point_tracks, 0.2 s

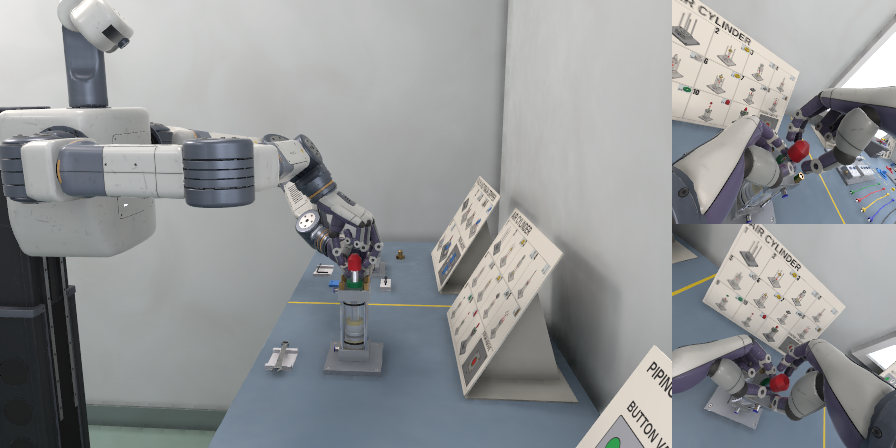R 35 68 1184, 0 98 20, 99 3 -15, 35, tips 15 22 124, 24 72 125, 6 72 126, -10 40 65, -22 40 57. L 37 97 1198, -10 49 -87, -99 -2 10, 2, tips 17 -35 124, 17 -59 125, 7 -45 62, -10 -43 56, -22 -42 51. Base. Camera 517, -1 -98 -20
0: (353.1, 197.1, 1.160)
1: (339.0, 257.8, 1.188)
2: (366.9, 258.8, 1.179)
3: (0.015, 0.022, 0.124)
4: (0.024, 0.072, 0.125)
5: (0.006, 0.072, 0.126)
6: (-0.010, 0.040, 0.065)
7: (-0.022, 0.040, 0.057)
10: (358.1, 240.9, 1.302)
11: (348.5, 272.3, 1.200)
12: (359.6, 272.6, 1.197)
13: (0.017, -0.035, 0.124)
14: (0.017, -0.059, 0.125)
15: (0.007, -0.045, 0.062)
16: (-0.010, -0.043, 0.056)
17: (-0.022, -0.042, 0.051)
base: (0.000, 0.000, 0.000)

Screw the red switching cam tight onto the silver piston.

0: (353.0, 197.2, 1.159)
1: (339.3, 259.6, 1.174)
2: (365.7, 257.2, 1.192)
7: (-0.021, 0.040, 0.059)
10: (357.9, 240.8, 1.301)
11: (348.8, 272.3, 1.199)
12: (358.9, 272.5, 1.197)
13: (0.020, -0.062, 0.113)
14: (0.021, -0.032, 0.113)
